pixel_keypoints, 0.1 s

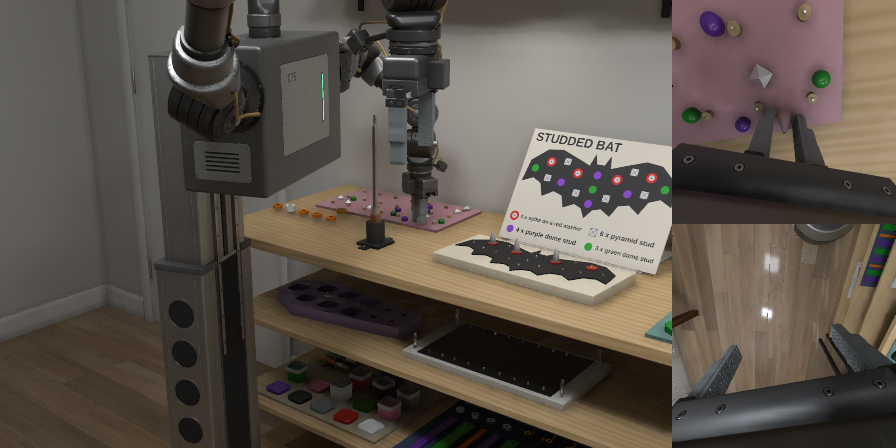R 102 -104 1113, 2 96 29, 38 -28 88, 110. L 225 -14 2272, 2 96 29, 44 25 -86, 23. Base. Camera 679, -2 -96 -29

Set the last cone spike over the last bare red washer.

R576245500 L582426500584493504580490496
